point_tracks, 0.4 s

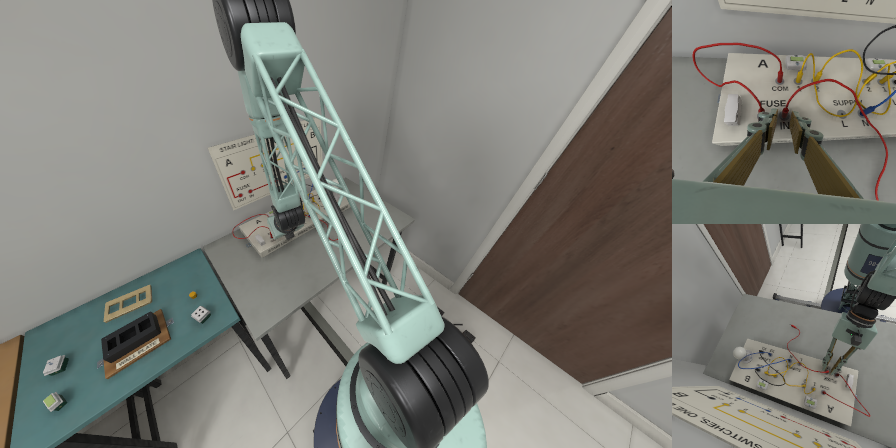R -262 36 1064, -31 19 93, 86 -37 36, 26. Base. Camera 1631, 0 -72 -69
0: (282.2, 226.3, 0.952)
1: (275.2, 232.5, 1.056)
2: (284.4, 228.8, 1.072)
base: (0.000, 0.000, 0.000)

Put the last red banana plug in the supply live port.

0: (290.5, 218.1, 0.917)
1: (282.7, 230.3, 1.013)
2: (291.2, 225.2, 1.034)
